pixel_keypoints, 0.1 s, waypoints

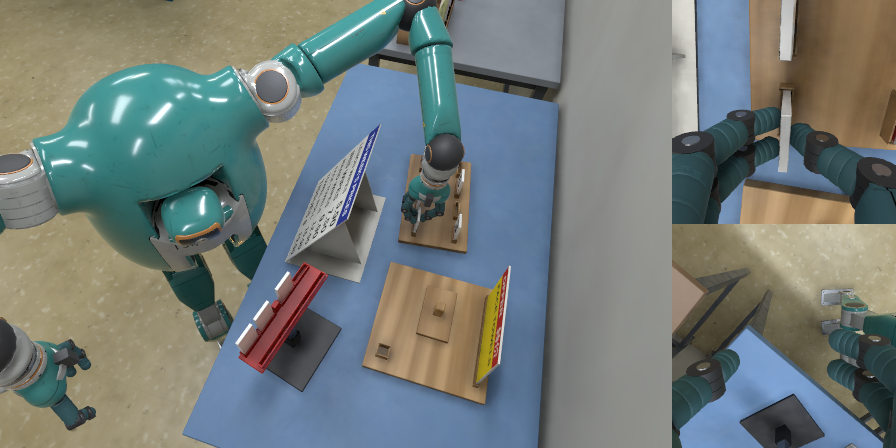R -397 258 682, 0 52 86, -49 -74 45, 60, tips 0 -39 145, 12 38 147, -12 38 147. L 199 -20 1055, -6 51 86, 98 20 -6, 3, tips 0 11 146, 12 -9 147, -12 -9 147. Base. Camera 959, 0 -53 -85

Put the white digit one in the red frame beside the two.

R202718500253783497241708501t500500500i500500500m500500500 L593442499585487499577485499t500471483i500521489m500520489 B500500500
